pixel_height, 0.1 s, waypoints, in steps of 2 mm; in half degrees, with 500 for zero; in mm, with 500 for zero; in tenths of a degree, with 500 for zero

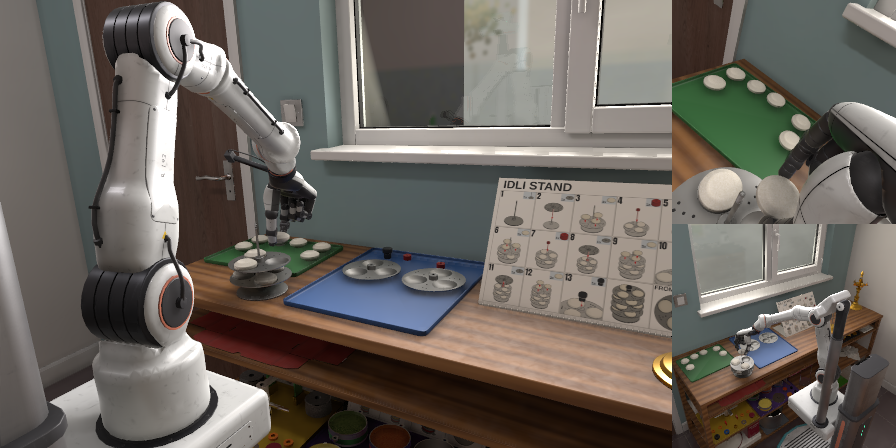R -168 349 1261, -20 98 6, 28 -1 96, 29, tips 22 32 176, 22 101 178, 9 63 94, -14 59 84, -31 58 76. Base. Camera 1312, -1 25 97, 100 6 0

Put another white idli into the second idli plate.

R275237480499486501485t500503499i500497500m500500500r500499501l501499501 B500500500
